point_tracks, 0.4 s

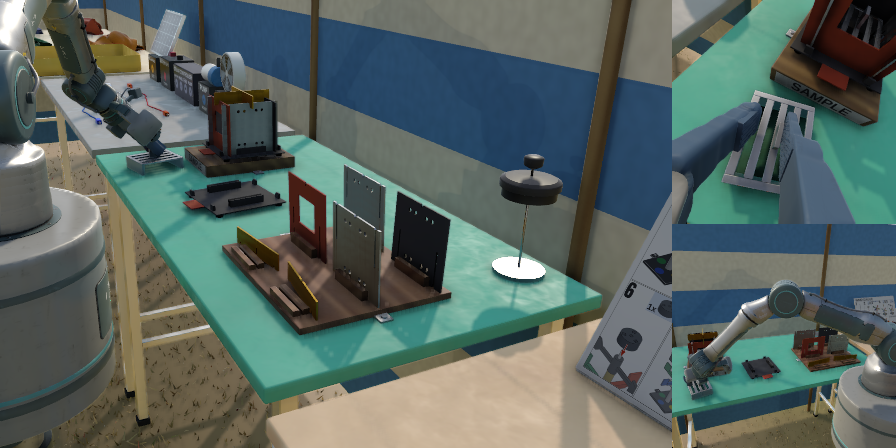R -449 -190 1718, 50 53 69, 65 30 -70, 28. Camera 1369, 3 -93 -37
0: (123.1, 117.4, 1.635)
1: (152.6, 145.7, 1.734)
2: (161.4, 149.8, 1.701)

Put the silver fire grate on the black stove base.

0: (123.2, 117.3, 1.635)
1: (155.0, 146.6, 1.726)
2: (159.2, 148.6, 1.710)
